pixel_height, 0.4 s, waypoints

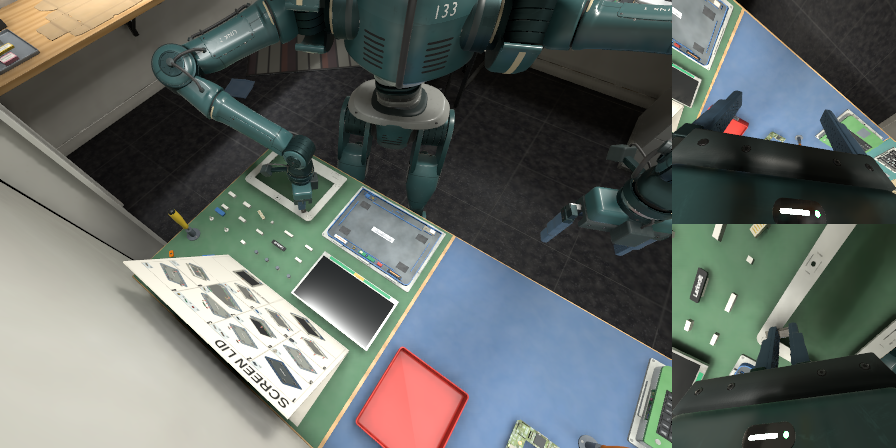R -133 755 478, -12 99 -3, -18 0 98, 15. L 411 511 230, 0 100 0, 97 0 -23, 110. Base. Camera 802, -4 88 47, 100 4 0

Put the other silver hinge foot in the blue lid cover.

R338194047498449502485 L583240292500500500500 B500500500
